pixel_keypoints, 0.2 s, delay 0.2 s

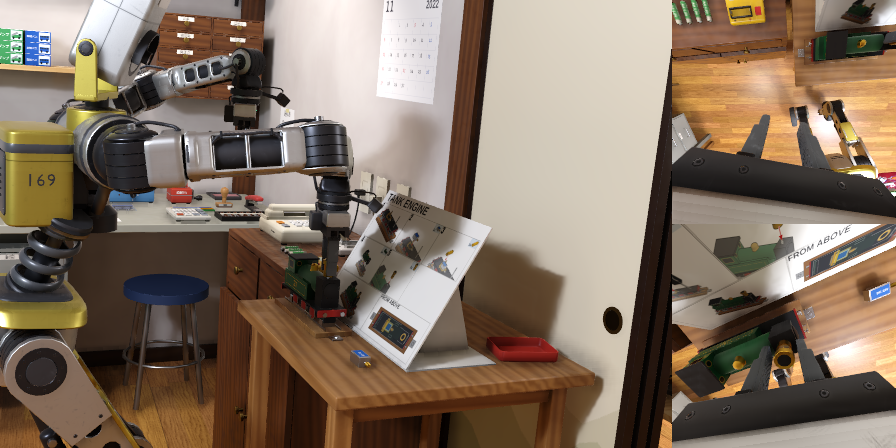R -14 87 1715, -7 98 19, 22 20 -96, 34. L -208 -148 1891, -8 98 18, 8 19 -98, 39. Base. Camera 537, 7 -98 -19

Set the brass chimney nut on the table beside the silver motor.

R496476500489561491495565509 L409322500405406492407399509 B500500500
